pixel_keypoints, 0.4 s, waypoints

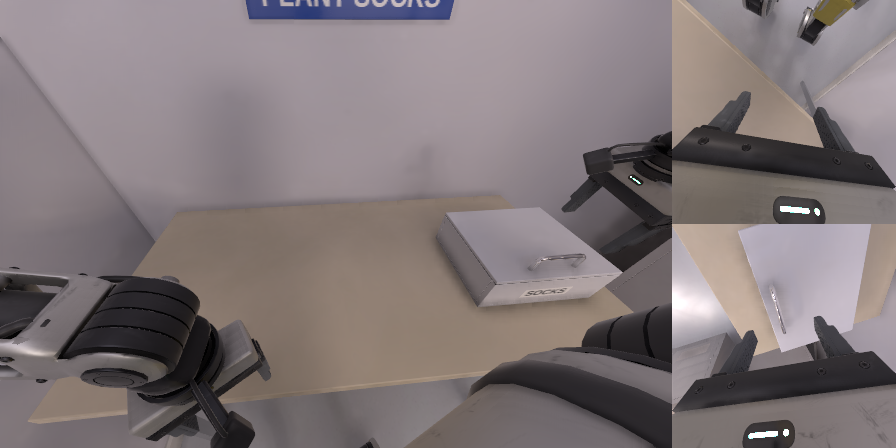R 444 2 390, 9 61 79, -8 -78 62, 80. L -146 236 307, 0 75 66, -80 39 -45, 89. Base. Head -26 41. Camera 1336, 0 -75 -66

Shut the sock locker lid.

done
